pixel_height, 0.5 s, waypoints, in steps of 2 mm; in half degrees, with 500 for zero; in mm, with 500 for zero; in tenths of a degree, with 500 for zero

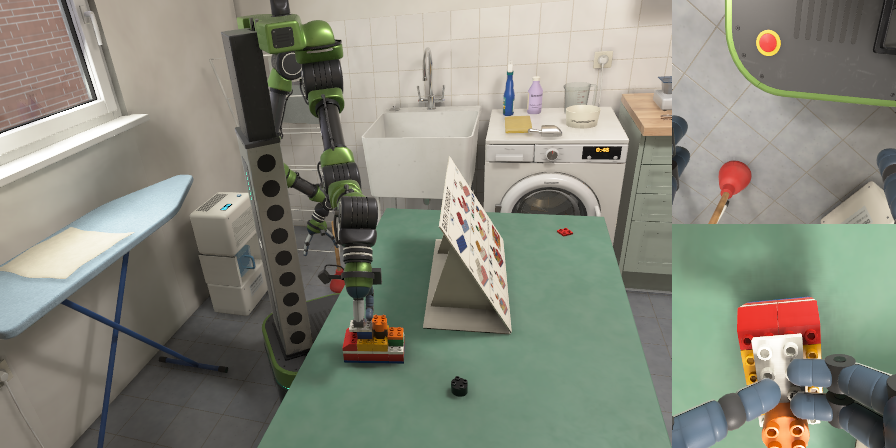R -14 667 860, 0 100 -1, 15 1 99, 4, tips 0 -11 127, 12 11 130, -12 11 130. L -189 1105 1995, 4 100 1, -95 4 -31, 126, tips 0 75 145, 12 -74 147, -12 -74 147. Base. Camera 1627, -5 44 89, 99 11 0

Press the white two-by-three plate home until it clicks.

R362312493502500500503t500498502i500500500m500500500 L320247261500500500500i500500500m500500500 B500500500
